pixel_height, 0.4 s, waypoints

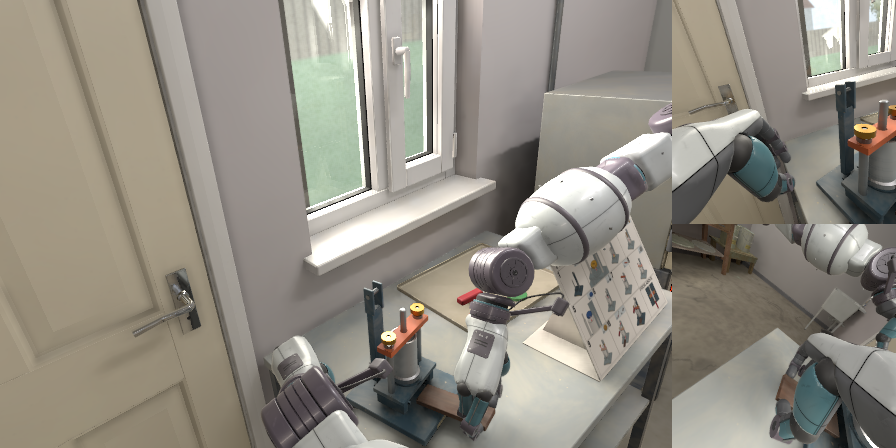R 187 633 534, 1 100 -2, -62 -1 -78, 23, tips 24 28 133, 25 89 135, 9 56 79. L -79 547 551, 16 88 45, 56 30 -77, 20, tips 22 -38 153, 30 -78 154, 6 -78 155. Base. Camera 663, -4 42 91, 100 9 0

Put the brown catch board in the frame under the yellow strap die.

R469414027500501500485t502523491i503480493m500499501 L318384116t500500499i500499500m499500500 B500500500
